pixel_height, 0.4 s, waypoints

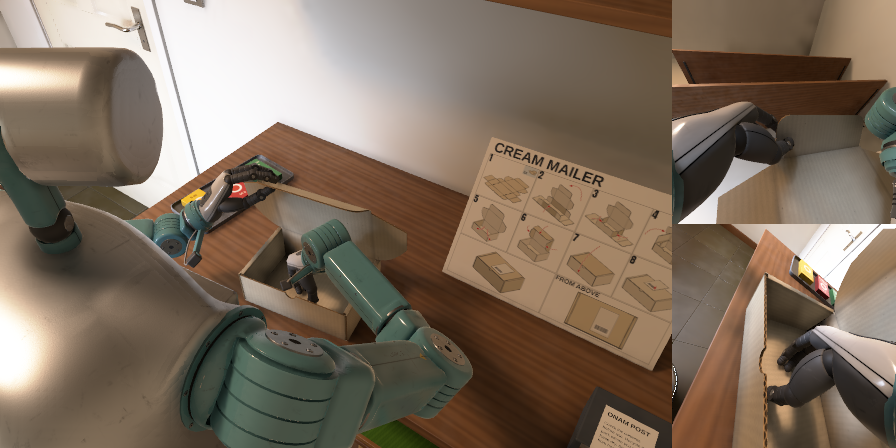R -87 827 689, 6 99 -12, -47 13 87, 36, tips 15 21 124, 21 73 125, 4 72 125. L -144 619 773, 98 12 13, -10 98 -19, 0, tips 23 -57 118, 21 -73 125, -2 -65 129. Base. Camera 847, -2 68 74, 100 3 0

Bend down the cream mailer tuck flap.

R308301007496500497501t500499500i500504501m500501500 L244181247471500514519t495521505i500494500m503496497 B500500500
